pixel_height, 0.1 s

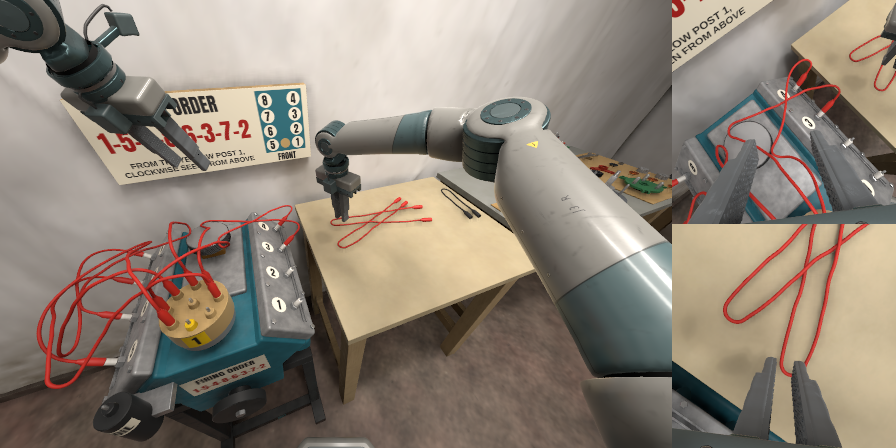R 19 459 583, 10 99 10, 76 -1 -66, 17. L -300 204 437, 10 88 47, 98 0 -20, 56. Base. Head 0 40. Camera 572, 0 65 76, 100 0 0

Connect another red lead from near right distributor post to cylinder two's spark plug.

R339225068489501511500 L187160368500500500500 B500500500 E500500
